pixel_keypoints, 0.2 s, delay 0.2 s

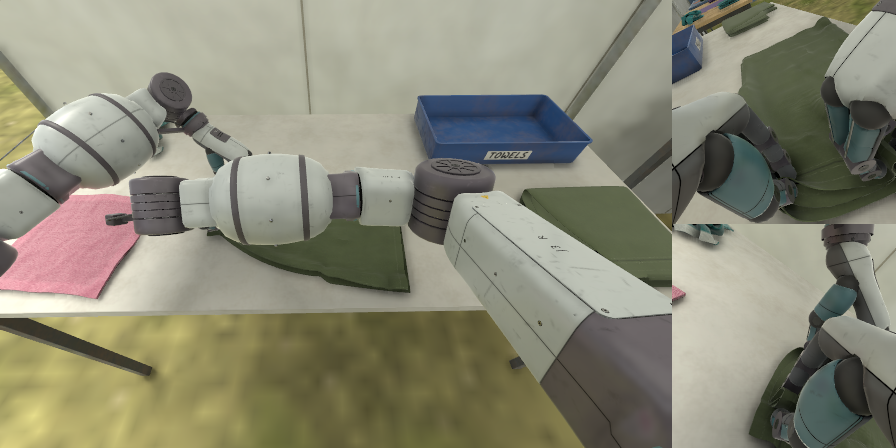R -287 -8 664, 0 53 85, -2 -85 53, 0, tips 22 47 149, 25 71 151, 9 54 86. L -260 -94 729, 1 76 65, -100 -4 6, 0, tips 23 -53 151, 29 -71 154, 6 -68 153. Base. Head 0 52. Camera 536, 0 -62 -78

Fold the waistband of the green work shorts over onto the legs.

R363448508383499509384488508t501505499i501494499m500500495 L391386506399448504406449505t501483493i500514495m500504499 B500500500 E500500
